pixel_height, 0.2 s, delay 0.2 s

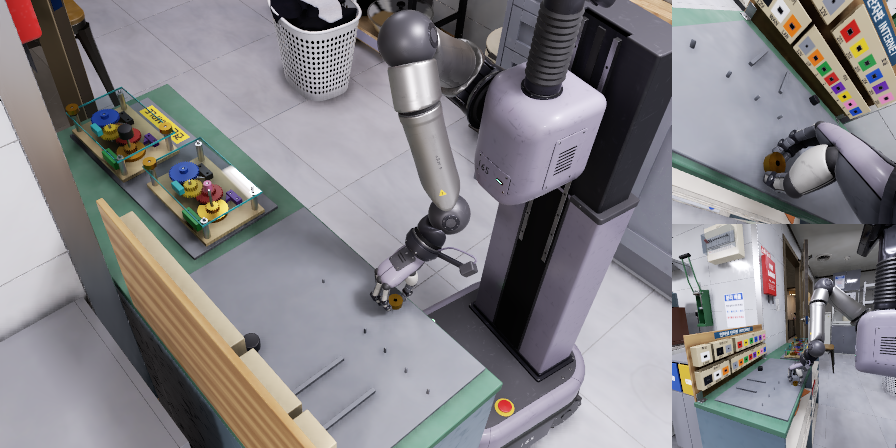R 101 1031 761, 0 100 0, -92 0 -39, 20, tips 12 21 104, 20 54 106, 5 53 105, -8 34 54. Base. Camera 1054, 0 74 68, 100 0 0

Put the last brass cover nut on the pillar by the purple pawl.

R393288054500500500484t503523493i498487496m500490496r500500496 B500500500
